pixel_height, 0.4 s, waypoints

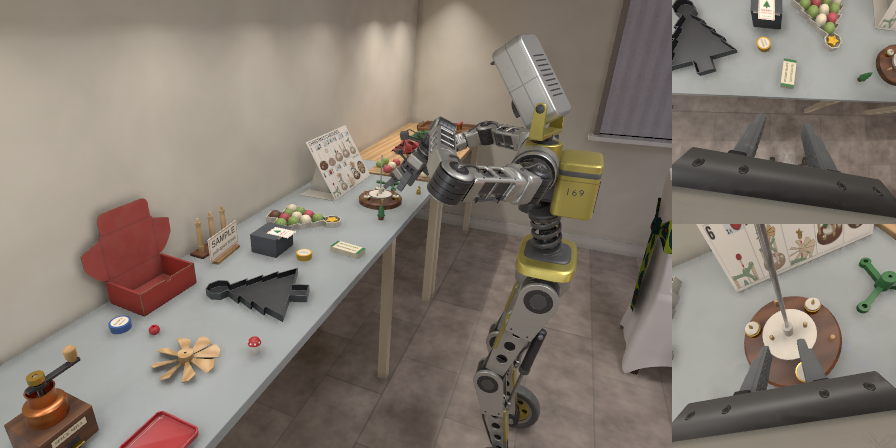R 235 673 1932, -53 73 44, 63 -1 78, 37. L 213 462 1328, -40 87 30, 60 0 80, 50. Base. Camera 774, 0 41 91, 100 1 0

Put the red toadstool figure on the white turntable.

R397189115487474476514 L405183312500500500500 B500500500
